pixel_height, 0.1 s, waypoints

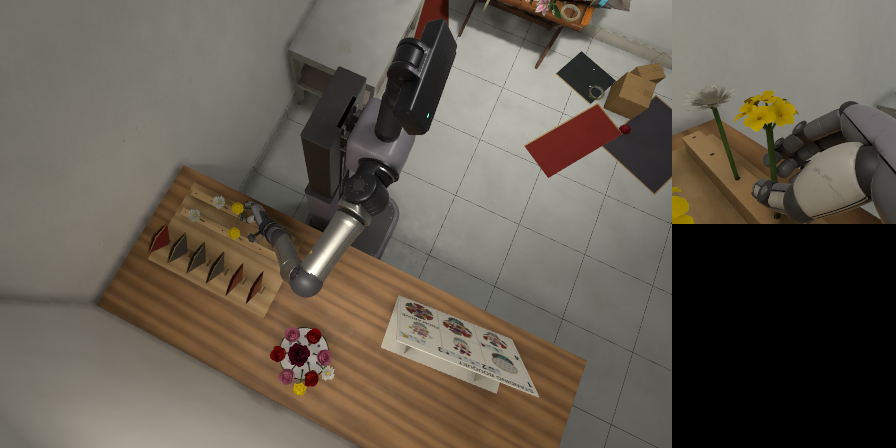R -327 1341 356, -85 52 9, 2 -14 99, 12, tips 13 27 104, 18 50 105, 3 52 105, -10 51 102. Base. Camera 1427, 1 97 23, 100 -1 0

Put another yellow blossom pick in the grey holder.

R240212085500500500493t500503501i500494500m500496500r500495500 B499500500
